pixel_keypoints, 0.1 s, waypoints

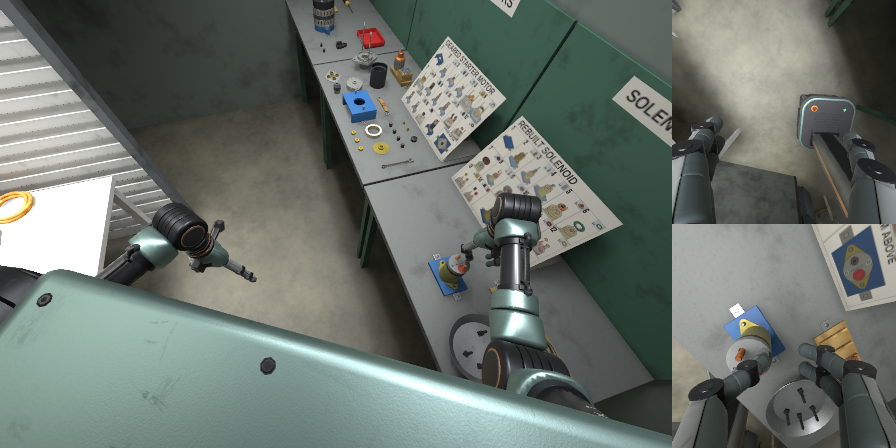R 403 95 773, 12 53 84, 97 12 -22, 31, tips 0 -24 146, 12 24 147, -12 24 147. L -288 122 716, 0 50 87, 97 21 -12, 126, tips 0 75 145, 12 -74 147, -12 -74 147. Base. Camera 1660, 0 -50 -86

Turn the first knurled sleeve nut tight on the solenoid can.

R657516502631548499651539515t500500501i500500500m500500500 L370540500415579500363559500 B500500500
